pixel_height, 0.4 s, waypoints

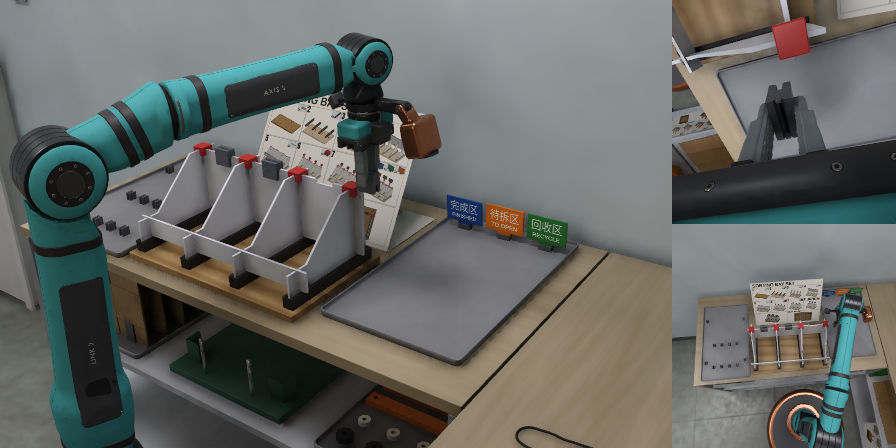R 30 599 1412, 1 100 -1, 63 0 78, 21. Base. Camera 827, -2 44 90, 100 5 0

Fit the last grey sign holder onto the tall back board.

R325159232501499501479 B500500500
